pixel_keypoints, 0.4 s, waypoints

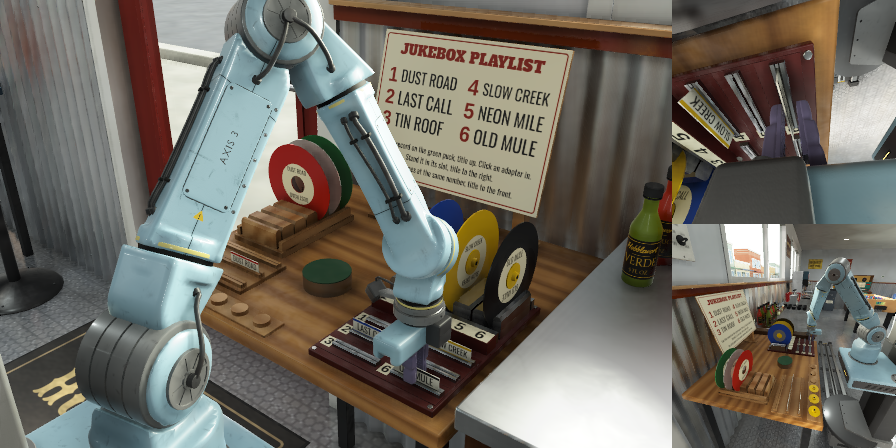R 115 203 960, 3 90 43, -65 35 -67, 13. Base. Camera 647, -3 -90 -44

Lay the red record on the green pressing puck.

R577567490585668493567689487 B500500500
